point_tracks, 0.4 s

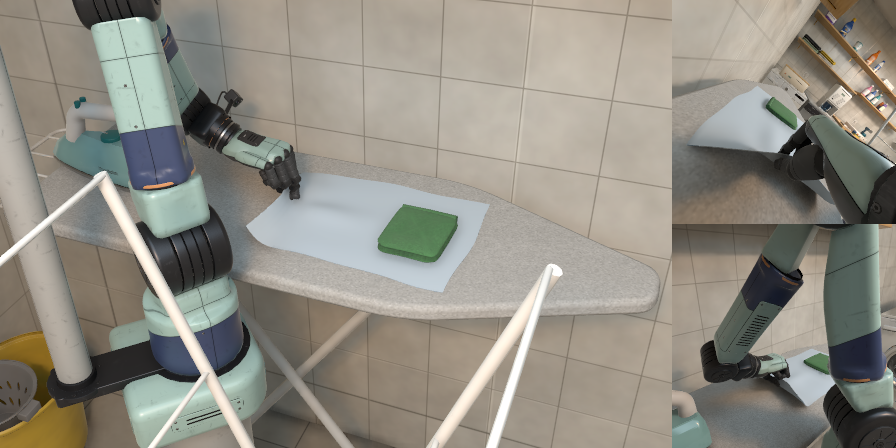R -78 -54 1442, 40 83 39, 83 -15 -53, 0, tips 15 40 125, 17 52 126, 7 44 70, -10 40 61, -21 40 55. Camera 1699, -3 -82 -58
0: (260.2, 132.3, 1.395)
1: (285.7, 193.0, 1.447)
2: (294.8, 191.0, 1.437)
3: (0.015, 0.040, 0.125)
4: (0.017, 0.052, 0.126)
5: (0.007, 0.044, 0.070)
6: (-0.010, 0.040, 0.061)
7: (-0.021, 0.040, 0.055)

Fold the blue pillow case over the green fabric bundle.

0: (260.6, 128.8, 1.390)
1: (286.5, 189.6, 1.442)
2: (295.7, 187.6, 1.432)
3: (0.019, 0.074, 0.109)
4: (0.023, 0.020, 0.108)
5: (0.007, 0.044, 0.065)
6: (-0.010, 0.041, 0.057)
7: (-0.021, 0.040, 0.053)
